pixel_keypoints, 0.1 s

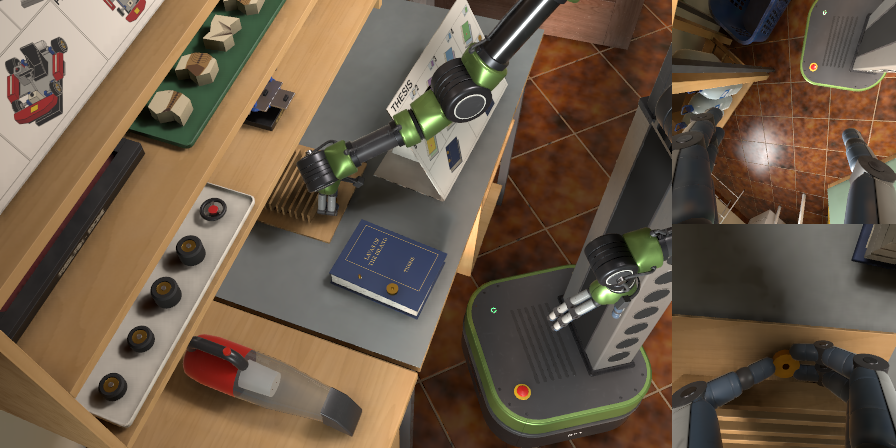R -8 -51 1804, 8 54 84, -21 83 -52, 13, tips 0 -16 126, 12 14 129, -12 15 129. L 518 191 1518, -20 59 79, 95 -7 29, 126, tips 0 75 145, 12 -74 147, -12 -74 147. Base. Camera 1485, -8 -54 -84

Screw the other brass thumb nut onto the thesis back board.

R492423498496461496495472500t500515490i500487493m500486492 L776591500 B500500500
